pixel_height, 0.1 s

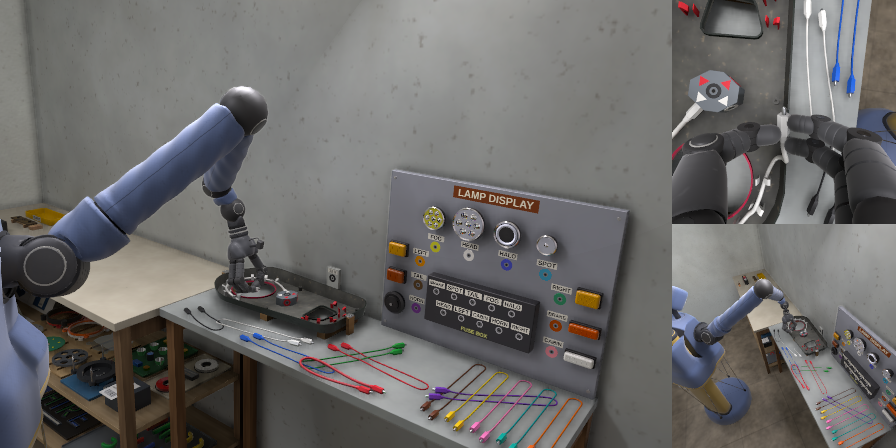R -232 740 1772, 26 95 -18, -55 -1 -84, 5, tips 0 -15 159, 15 13 161, -15 12 161. Base. Camera 832, 1 28 96, 100 -4 0

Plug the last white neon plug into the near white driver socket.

R253290086500490499495t500519485i500485492m500486493
